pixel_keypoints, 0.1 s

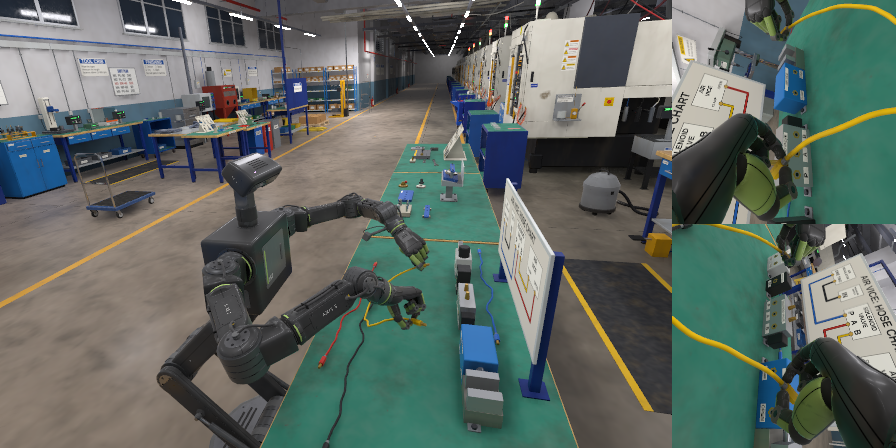R 204 258 997, 49 86 14, 59 -45 67, 3, tips 17 34 106, 18 58 107, 6 45 63, -10 43 56, -22 42 51. L 277 148 1265, 53 81 26, -16 -20 97, 3, tips 18 -34 106, 18 -58 107, 6 -45 63, -10 -43 56, -22 -42 51. Base. Camera 743, -5 -93 -36

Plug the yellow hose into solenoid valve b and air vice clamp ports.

R556588505577645516579639512t501511495i502489493m500499501r500500500l501499501 L565525492583570479583572486t502489495i503513493m500500500r500501500l501501501 B500500500
